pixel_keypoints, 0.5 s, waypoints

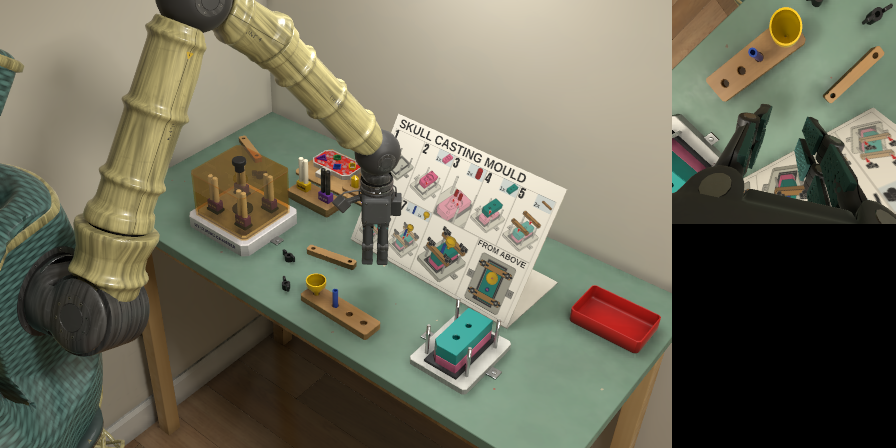R 79 49 1780, 1 80 60, 5 -60 80, 42. Base. Camera 1230, 0 -80 -60

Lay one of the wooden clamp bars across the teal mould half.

R501445550495526550507503546 B500500500
